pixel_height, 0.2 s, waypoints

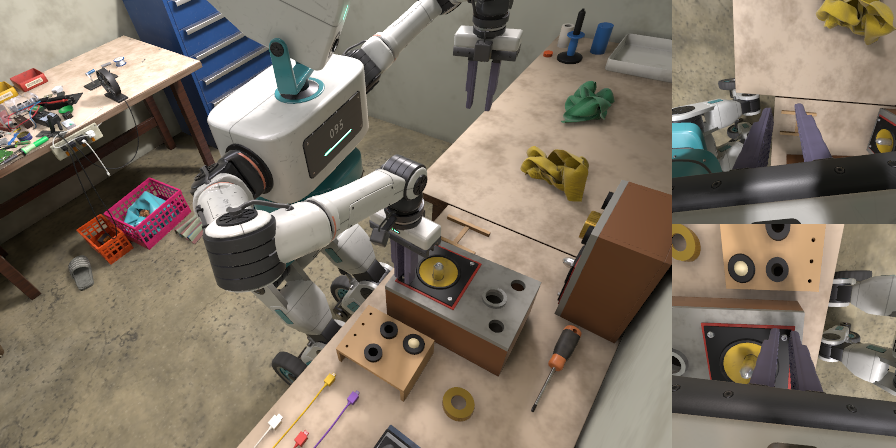R 53 712 529, 0 100 0, -73 0 68, 15. L 267 556 887, 0 100 0, 89 0 -45, 31. Base. Camera 853, -9 72 69, 99 12 0

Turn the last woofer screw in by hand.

R404273140500442500500 L478102297500500500500 B500500500
